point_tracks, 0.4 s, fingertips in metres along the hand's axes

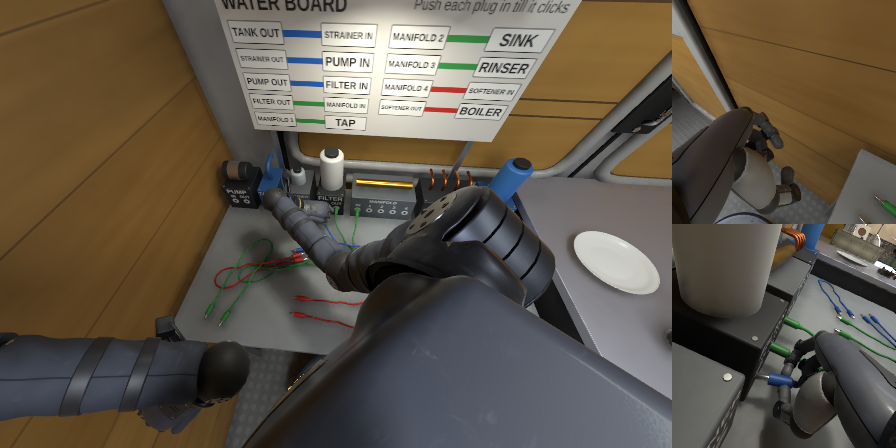R -47 -31 842, 17 30 94, 99 -3 -17, 2, tips 15 34 106, 20 57 108, 7 45 63, -10 43 56, -22 42 51. L -311 307 444, -38 24 90, 65 -62 44, 14, tips 18 -26 106, 17 -67 107, 6 -44 75, -10 -40 66, -21 -39 60. Base. Head -49 54. Camera 702, 0 -58 -81
0: (314.3, 202.4, 0.729)
1: (319.6, 214.8, 0.844)
2: (325.3, 214.6, 0.840)
3 thumb: (0.015, 0.034, 0.106)
4 index: (0.020, 0.057, 0.108)
5 middle: (0.007, 0.045, 0.063)
6 ring: (-0.010, 0.043, 0.056)
7 little: (-0.022, 0.042, 0.051)
10: (158.0, 408.1, 0.337)
11: (186.2, 370.0, 0.452)
12: (169.7, 385.9, 0.437)
13 thumb: (0.018, -0.026, 0.106)
14 index: (0.017, -0.067, 0.107)
15 middle: (0.006, -0.044, 0.075)
16 ring: (-0.010, -0.040, 0.066)
17 little: (-0.021, -0.039, 0.060)
base: (0.000, 0.000, 0.000)
head: (-0.860, 0.948)

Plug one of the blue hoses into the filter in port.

0: (315.1, 202.0, 0.732)
1: (320.5, 214.3, 0.847)
2: (325.7, 214.1, 0.843)
3 thumb: (0.021, 0.047, 0.100)
4 index: (0.021, 0.045, 0.100)
6 ring: (-0.011, 0.043, 0.056)
7 little: (-0.021, 0.041, 0.051)
10: (158.7, 407.4, 0.337)
11: (186.6, 369.6, 0.452)
12: (170.1, 385.4, 0.437)
14 index: (0.017, -0.067, 0.108)
